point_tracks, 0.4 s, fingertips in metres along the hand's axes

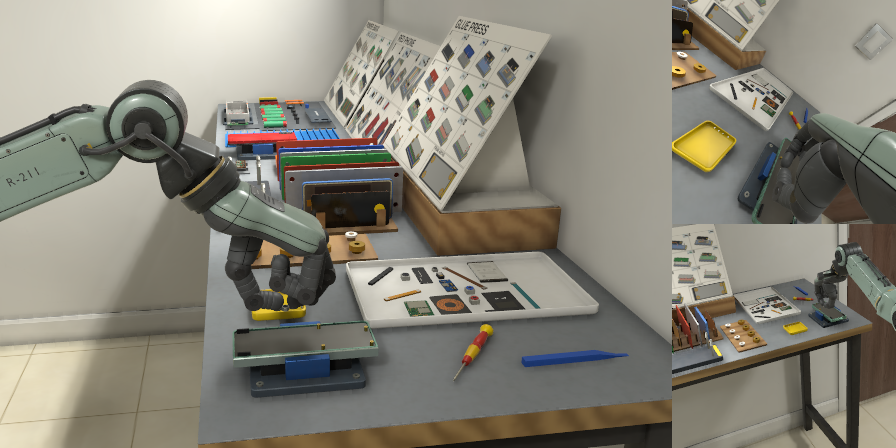R -56 99 776, 3 94 35, 99 -8 12, 0, tips 22 44 128, 25 67 131, 8 54 76, -13 51 68. Base. Camera 425, 0 -94 -35
0: (279.7, 210.5, 0.735)
1: (276.9, 311.2, 0.775)
2: (294.5, 309.6, 0.778)
3 thumb: (0.022, 0.044, 0.128)
4 index: (0.025, 0.067, 0.131)
5 middle: (0.008, 0.054, 0.076)
6 ring: (-0.013, 0.051, 0.068)
base: (0.000, 0.000, 0.000)

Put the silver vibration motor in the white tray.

0: (346.5, 192.3, 0.818)
1: (341.4, 283.8, 0.859)
2: (357.1, 282.4, 0.861)
3 thumb: (0.023, 0.048, 0.127)
4 index: (0.026, 0.063, 0.129)
